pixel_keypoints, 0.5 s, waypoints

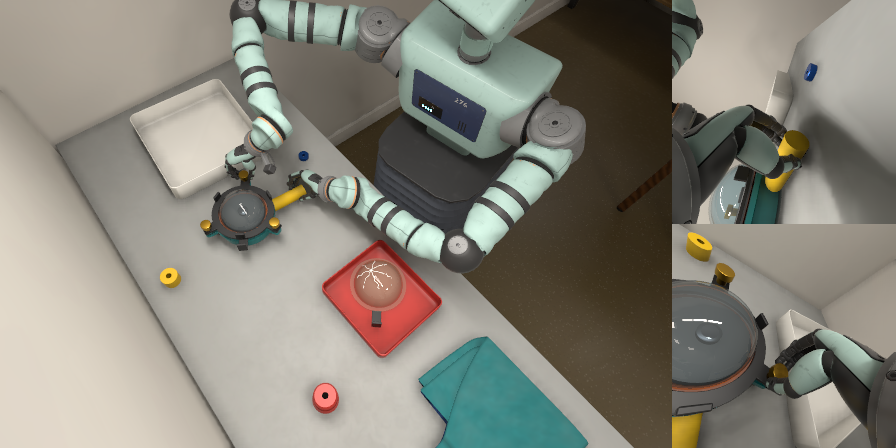R -240 -127 1086, -1 48 88, -100 -8 4, 20, tips 14 23 105, 18 56 105, 3 56 106. L -102 -87 1137, -54 41 73, 56 83 -5, 25, tips 11 -20 104, 17 -58 105, 2 -58 105. Base. Camera 979, 1 -48 -88

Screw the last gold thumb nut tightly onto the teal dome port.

R399382501415415512402436491t499493500i500507500m500506500 L484418500465458501458445500t511448463i501539477m503525487 B500500500
